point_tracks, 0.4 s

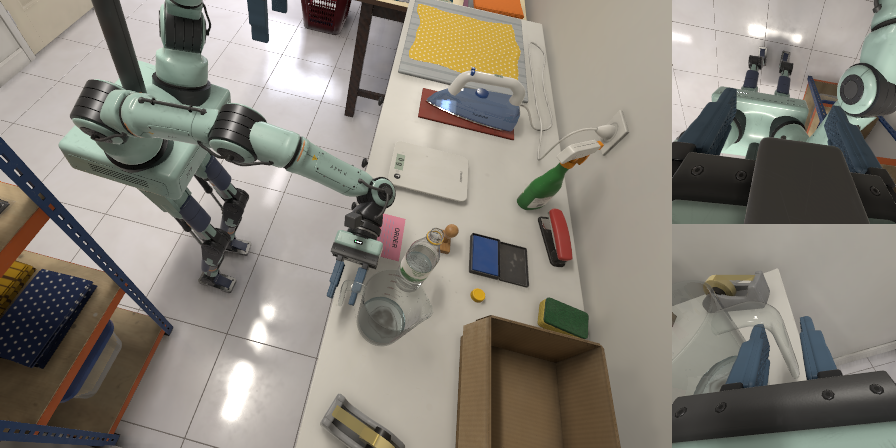R 12 142 722, -32 92 -23, -94 -29 18, 34. L -117 -367 652, -10 54 84, -23 81 -54, 94. Camera 769, 10 -54 -84
0: (359.8, 238.3, 0.750)
1: (353.9, 298.9, 0.717)
2: (328.3, 290.2, 0.727)
10: (265.5, -62.5, 0.552)
11: (258.3, 34.2, 0.621)
12: (279.3, 2.2, 0.683)

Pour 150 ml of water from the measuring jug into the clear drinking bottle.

0: (369.6, 210.2, 0.757)
1: (364.4, 269.0, 0.724)
2: (338.8, 260.7, 0.734)
10: (265.5, -62.6, 0.552)
11: (258.3, 34.1, 0.621)
12: (279.4, 2.1, 0.683)
